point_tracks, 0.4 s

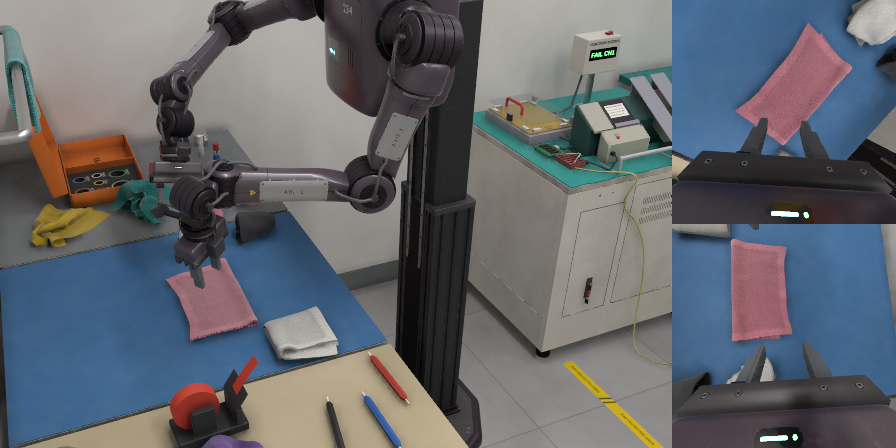R -359 -19 1674, 0 100 4, -89 2 -45, 52. L -259 99 1506, 1 70 71, 49 -62 61, 46. Base. Camera 1744, -1 -86 -50
0: (174.8, 161.0, 1.670)
1: (191.1, 214.3, 1.690)
2: (159.2, 214.7, 1.658)
10: (198.6, 230.5, 1.420)
11: (216.3, 261.1, 1.526)
12: (197.0, 282.8, 1.485)
base: (0.000, 0.000, 0.000)

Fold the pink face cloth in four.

0: (176.8, 158.4, 1.673)
1: (191.1, 212.1, 1.694)
2: (159.4, 211.4, 1.659)
10: (200.9, 229.0, 1.420)
11: (216.4, 258.0, 1.528)
12: (199.3, 280.8, 1.487)
